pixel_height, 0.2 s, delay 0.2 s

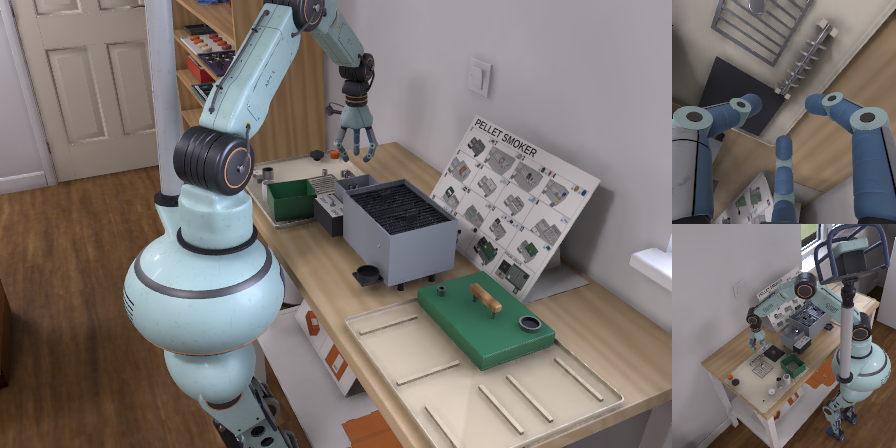R 53 676 1570, 1 100 0, 89 -1 45, 46, tips 0 -32 147, 27 15 147, -27 16 147. Base. Camera 786, 0 50 87, 100 1 0

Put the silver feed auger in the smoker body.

R352153096501505501500t500500500i500500500m500500500 B500500500
